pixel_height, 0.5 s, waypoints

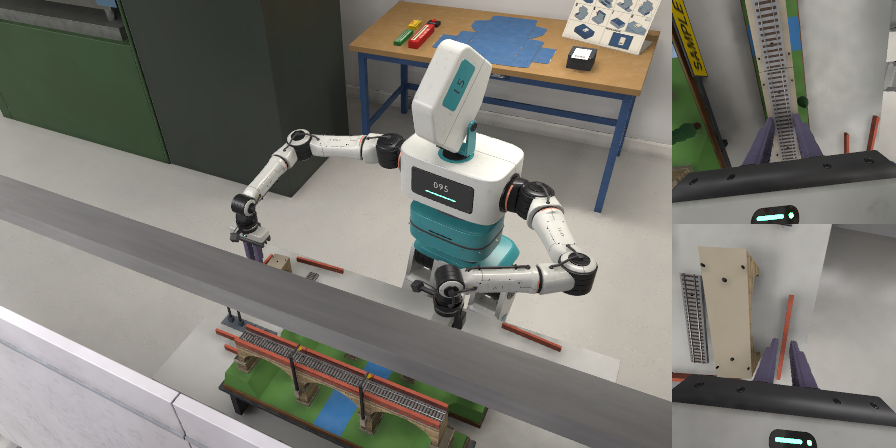R -378 1399 1466, 0 100 0, -88 0 48, 21. L 183 1272 969, -1 100 -1, 48 1 88, 35. Base. Camera 1444, -5 64 76, 100 8 0

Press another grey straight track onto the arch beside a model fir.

R256264045501500500500 L443350175501499499491 B500500500
